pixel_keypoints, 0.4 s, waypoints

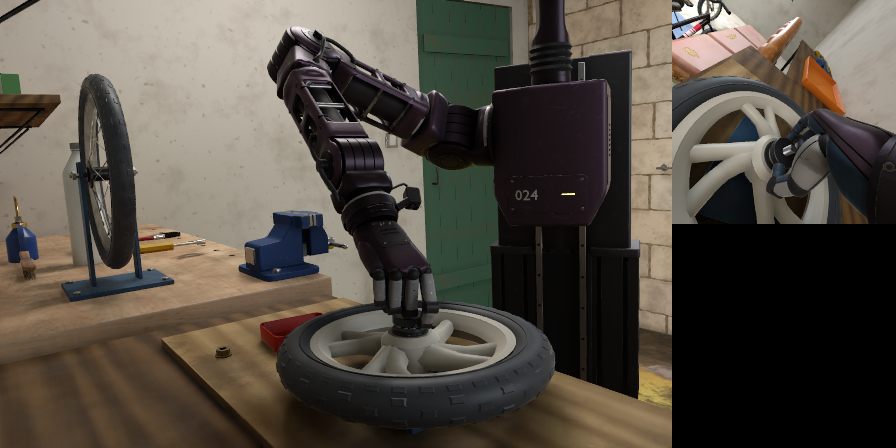R 79 111 588, 6 99 13, 38 9 -92, 18, tips 13 18 90, 14 59 90, 5 38 53, -8 35 47, -18 35 43. Base. Camera 278, -6 -99 -12

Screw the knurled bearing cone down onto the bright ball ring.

R567488499570647490574657510t503519493i503483493m500500499r500500500l501499500 B500500500
